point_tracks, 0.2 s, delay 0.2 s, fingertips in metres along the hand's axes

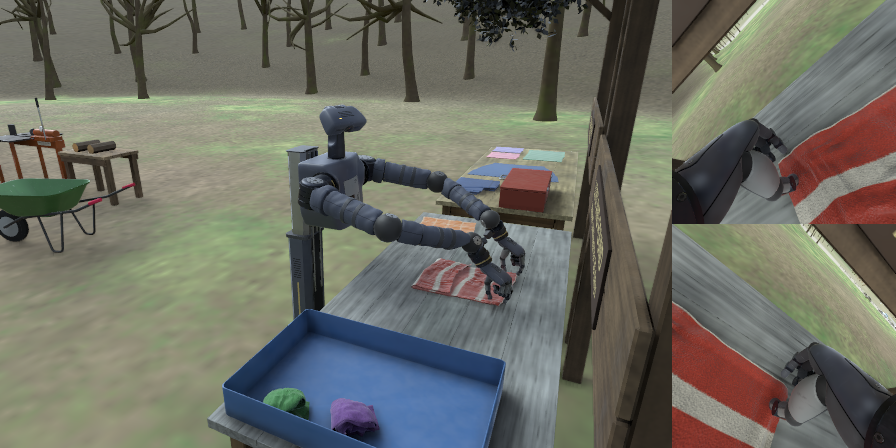R 568 259 1559, 2 94 34, 86 16 -49, 21, tips 15 22 124, 15 72 125, 7 44 75, -10 41 66, -21 39 60. L 694 185 1754, 3 94 35, -86 -16 49, 21, tips 15 -22 125, 15 -72 125, 7 -44 74, -10 -40 66, -21 -39 60. Base. Camera 1616, -2 -94 -34
0: (500.5, 265.7, 1.519)
1: (490.7, 295.4, 1.569)
2: (502.9, 298.2, 1.549)
3 thumb: (0.015, 0.022, 0.124)
4 index: (0.015, 0.072, 0.125)
5 middle: (0.007, 0.044, 0.075)
6 ring: (-0.010, 0.041, 0.066)
7 little: (-0.021, 0.039, 0.060)
10: (514.1, 241.9, 1.713)
11: (505.2, 268.8, 1.764)
12: (516.1, 271.0, 1.744)
13 thumb: (0.015, -0.022, 0.125)
14 index: (0.015, -0.072, 0.125)
15 middle: (0.007, -0.044, 0.074)
16 ring: (-0.010, -0.040, 0.066)
17 little: (-0.021, -0.039, 0.060)
base: (0.000, 0.000, 0.000)

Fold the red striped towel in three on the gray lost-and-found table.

0: (499.8, 269.0, 1.523)
1: (491.0, 298.7, 1.572)
2: (501.5, 301.1, 1.554)
3 thumb: (0.015, 0.026, 0.124)
4 index: (0.015, 0.068, 0.125)
7 little: (-0.021, 0.039, 0.059)
10: (513.4, 245.0, 1.717)
11: (505.5, 272.0, 1.767)
12: (514.6, 273.8, 1.751)
13 thumb: (0.015, -0.028, 0.125)
14 index: (0.015, -0.068, 0.125)
17 little: (-0.021, -0.039, 0.059)
